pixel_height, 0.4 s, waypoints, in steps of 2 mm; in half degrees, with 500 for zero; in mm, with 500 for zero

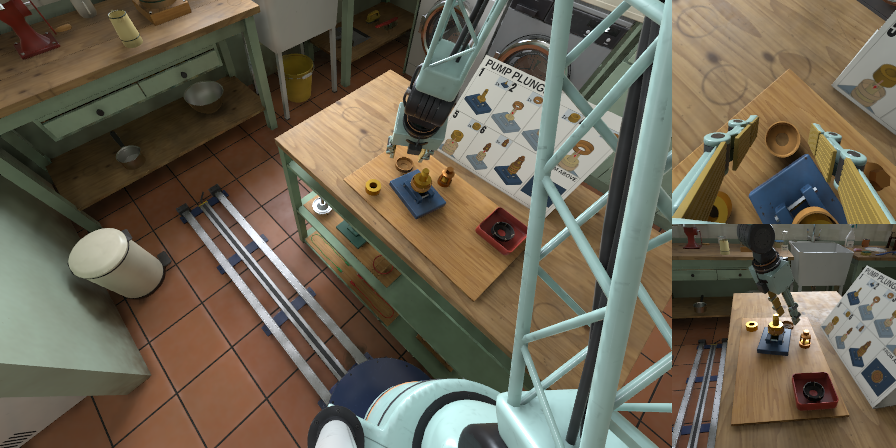R 227 688 652, 10 90 42, 98 -1 -21, 77. Camera 1578, 0 87 50, 100 0 0

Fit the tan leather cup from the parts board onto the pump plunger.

R405159430500499501500
